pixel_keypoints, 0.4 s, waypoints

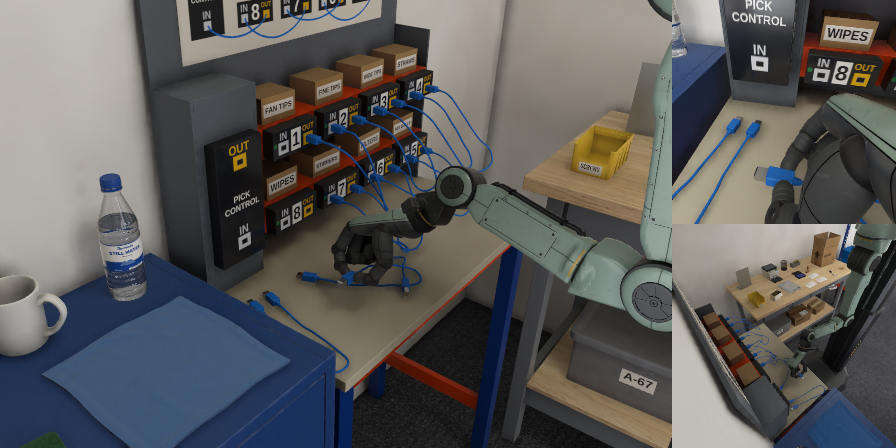R 26 102 1151, -39 92 12, -66 -36 65, 3, tips 22 40 128, 24 70 131, 8 54 76, -14 52 67. Base. Camera 714, 2 -88 -48

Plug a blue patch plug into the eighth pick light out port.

R537473500505558518503551518t502518491i504481489m500500500r500501500 B500500500
